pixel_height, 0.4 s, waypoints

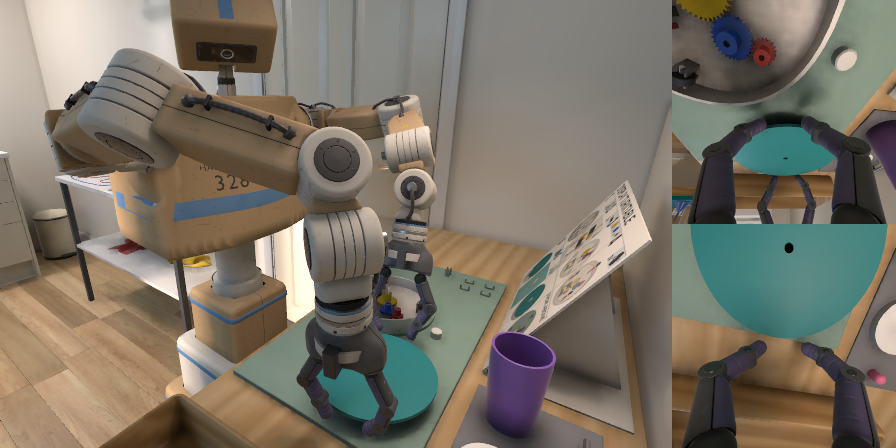R 16 361 336, 4 100 8, 91 0 -42, 40, tips 0 -29 146, 0 28 146. L 103 361 520, -14 94 -31, 91 0 -42, 41, tips 0 29 146, 0 -28 146. Base. Camera 410, 0 32 95, 100 -1 0

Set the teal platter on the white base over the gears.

R348417040499501501501t500500500i500500500 L393332041500500500501i500500500 B500500500
